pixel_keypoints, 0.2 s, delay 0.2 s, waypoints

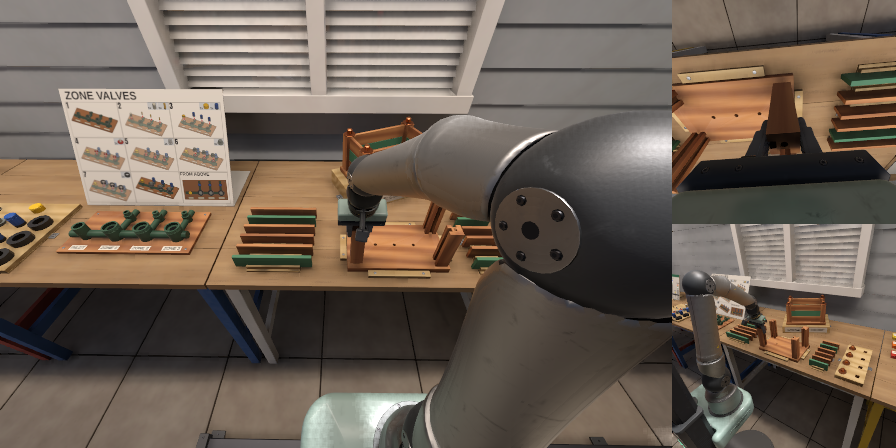R 60 22 665, 0 51 86, -100 -1 0, 36. Base. Camera 1446, 0 -71 -71

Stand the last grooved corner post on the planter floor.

R525477510530514509513514508 B500500500
